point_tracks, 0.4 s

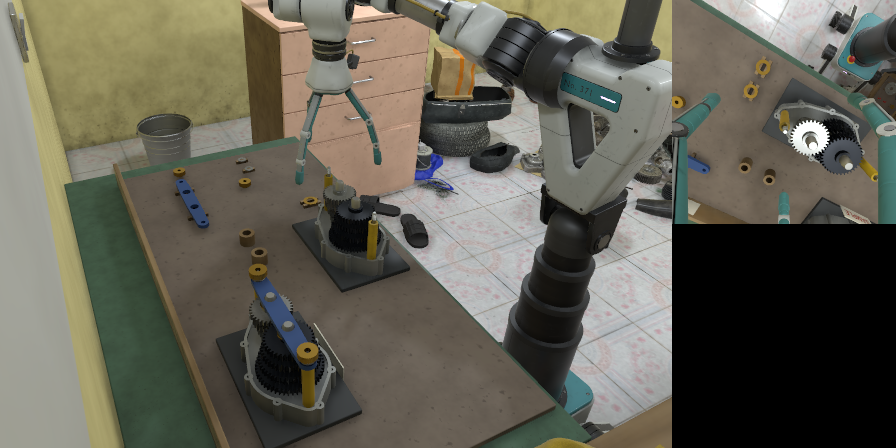R -15 -130 1125, -1 81 58, 45 52 -72, 175, tips 0 -96 200, 83 48 200, -83 48 200. Base. Camera 1563, 1 -82 -57
0: (327.9, 99.2, 1.055)
1: (306.7, 136.1, 1.195)
2: (351.0, 179.9, 1.054)
3: (0.000, -0.096, 0.200)
4: (0.083, 0.048, 0.200)
5: (-0.083, 0.048, 0.200)
base: (0.000, 0.000, 0.000)

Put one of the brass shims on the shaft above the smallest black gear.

0: (319.4, 115.2, 1.106)
1: (302.8, 151.7, 1.235)
2: (338.1, 188.6, 1.115)
3: (0.000, -0.077, 0.199)
4: (0.067, 0.039, 0.199)
5: (-0.067, 0.039, 0.199)
